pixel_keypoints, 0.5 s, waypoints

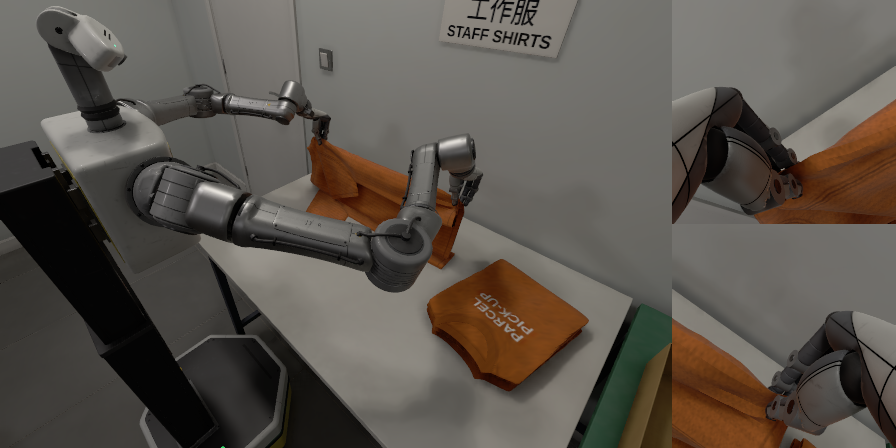R 358 -73 963, 4 76 65, 71 -48 51, 0, tips 17 40 135, 24 54 135, 7 55 137, -11 51 132. L -55 -333 1301, 5 76 65, -71 48 -51, 0, tips 16 -38 135, 25 -54 136, 4 -55 136, -11 -51 132. Base. Camera 792, -2 -78 -63

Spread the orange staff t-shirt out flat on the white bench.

R630405500620460500623456500t506542478i495478489m498485491r500500500 L484327499486371501487371497t506458478i494523488m502513493r500500500
